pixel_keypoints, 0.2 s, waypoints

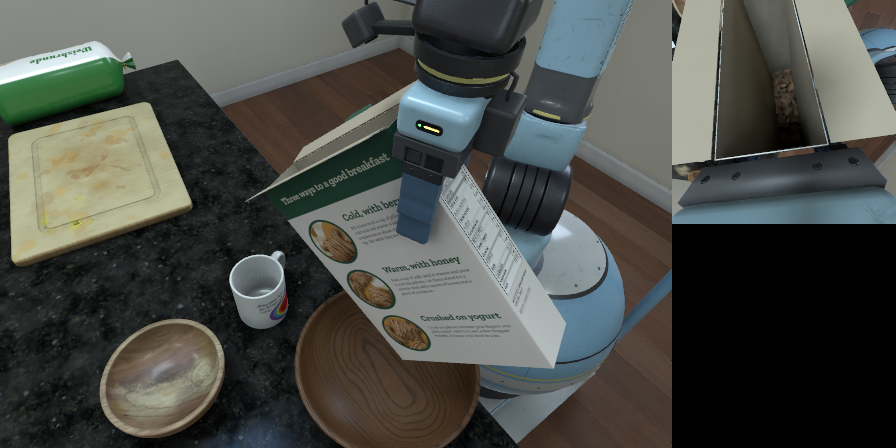R 85 -20 390, -1 68 74, 52 -63 58, 60. Camera 1534, 1 -67 -74

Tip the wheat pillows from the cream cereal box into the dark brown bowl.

R628304468595537461633463448
